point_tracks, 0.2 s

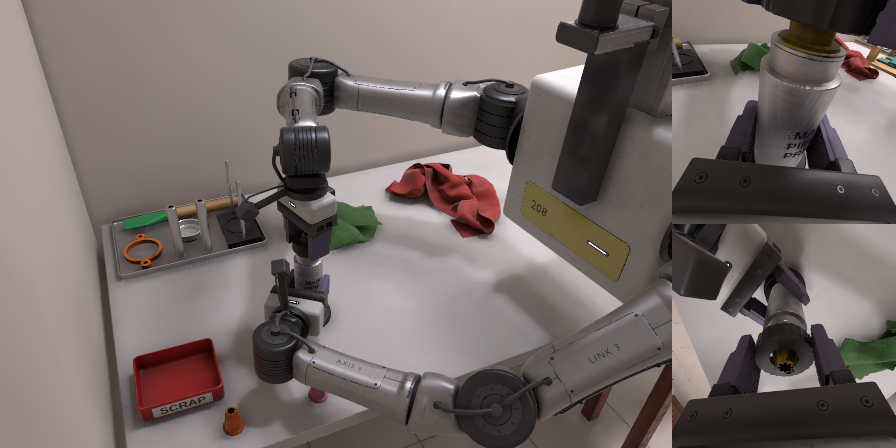R -48 30 926, -1 81 58, -63 -45 63, 53. L -49 107 984, 25 -51 83, 97 15 -20, 49. Base. Camera 742, 1 -81 -58
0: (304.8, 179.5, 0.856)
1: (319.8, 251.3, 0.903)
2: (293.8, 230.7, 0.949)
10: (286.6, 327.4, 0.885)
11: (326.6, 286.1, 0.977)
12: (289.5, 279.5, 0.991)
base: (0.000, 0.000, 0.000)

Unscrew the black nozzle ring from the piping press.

0: (303.7, 164.5, 0.842)
1: (316.9, 236.5, 0.893)
2: (294.6, 219.3, 0.932)
10: (286.4, 327.2, 0.885)
11: (330.5, 286.5, 0.975)
12: (285.3, 278.5, 0.992)
